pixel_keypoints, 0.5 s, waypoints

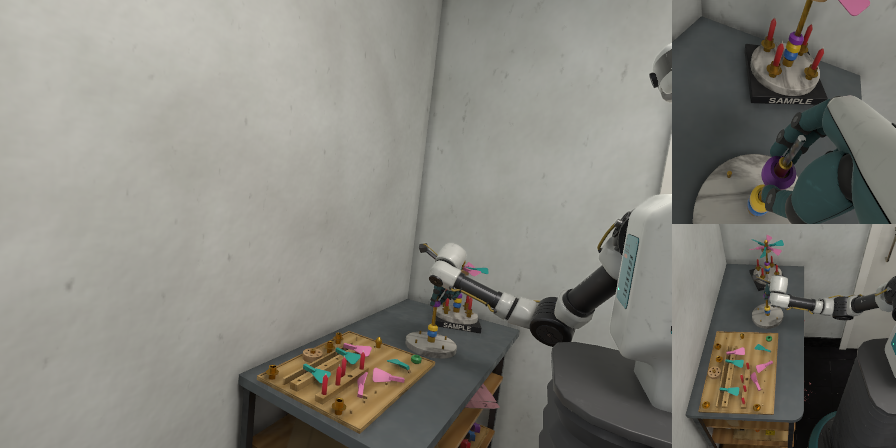R 338 260 1319, -33 88 35, 66 -5 75, 25, tips 15 26 124, 23 66 125, 6 67 125, -10 42 56, -22 42 51. Base. Camera 545, 9 -99 -12

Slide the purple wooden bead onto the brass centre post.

R610598506594643510598640502t501510498i499495499m500493498r500500500l501499501 B500500500
